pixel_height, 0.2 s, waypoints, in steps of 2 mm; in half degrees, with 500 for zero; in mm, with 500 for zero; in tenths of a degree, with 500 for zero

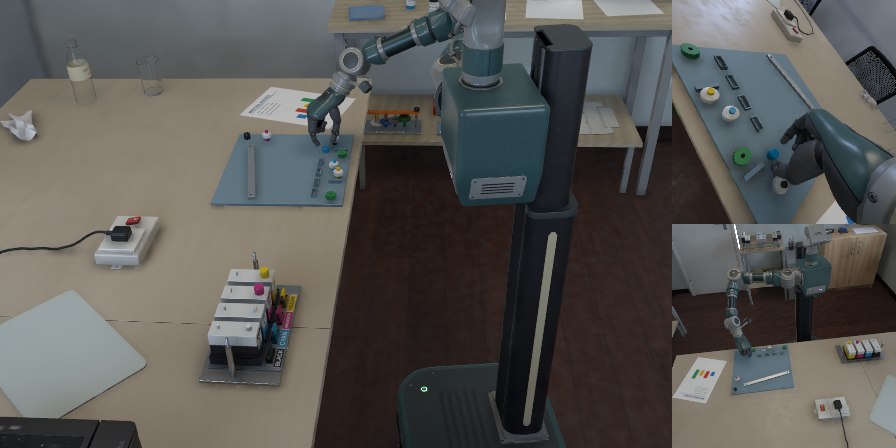R -78 972 1798, 0 100 0, -91 0 -40, 17, tips 15 24 125, 15 69 125, 6 43 74, -9 41 66, -21 39 59. Base. Camera 1768, -3 57 82, 100 5 0

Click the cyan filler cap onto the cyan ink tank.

R325142393500500500501t500500500i500500500m500500499r500500499l500500500 B500500500
